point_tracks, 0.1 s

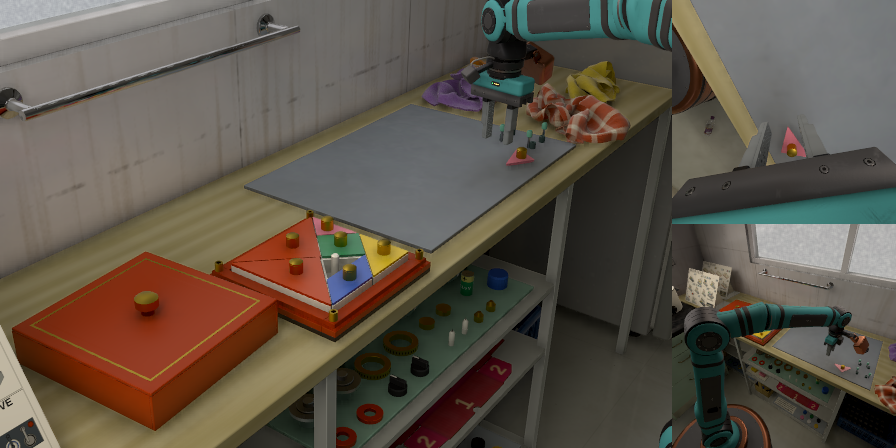R 313 -173 1681, -1 89 45, -72 -32 62, 38. Base. Camera 1507, 1 -89 -46
0: (502.8, 73.3, 1.627)
1: (509.1, 137.4, 1.663)
2: (484.2, 129.7, 1.699)
base: (0.000, 0.000, 0.000)

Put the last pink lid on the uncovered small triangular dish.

0: (523.5, 73.2, 1.673)
1: (529.1, 135.5, 1.710)
2: (504.6, 127.8, 1.746)
